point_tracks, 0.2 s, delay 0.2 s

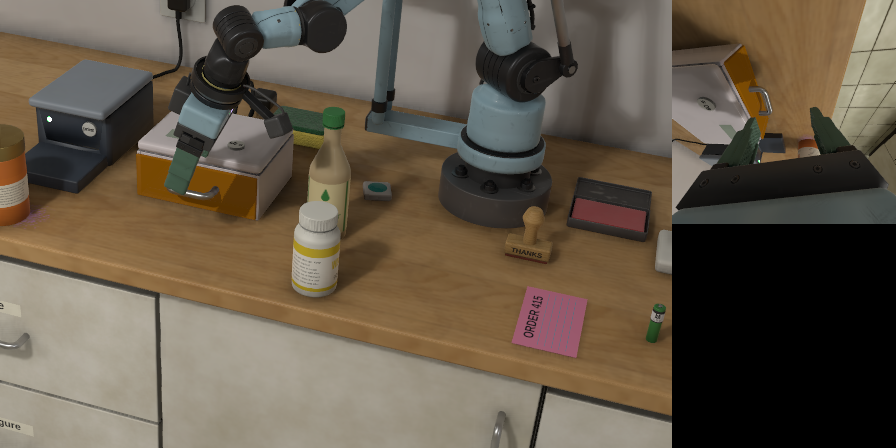R -187 -77 1374, -35 66 67, -25 62 -74, 71. Camera 760, 7 -86 -51
0: (214.3, 93.0, 1.294)
1: (200.1, 142.2, 1.407)
2: (175.2, 183.7, 1.340)

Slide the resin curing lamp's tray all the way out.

0: (201.5, 103.3, 1.311)
1: (190.4, 153.4, 1.424)
2: (161.5, 192.2, 1.356)
